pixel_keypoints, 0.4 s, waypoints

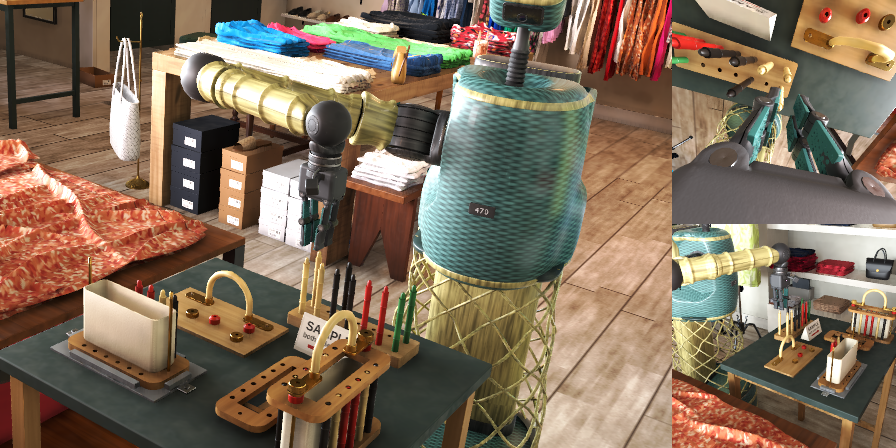R -38 25 1661, -11 93 35, -84 -28 47, 20. Base. Camera 801, 10 -93 -36

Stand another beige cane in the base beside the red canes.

R491433504493522504477513504
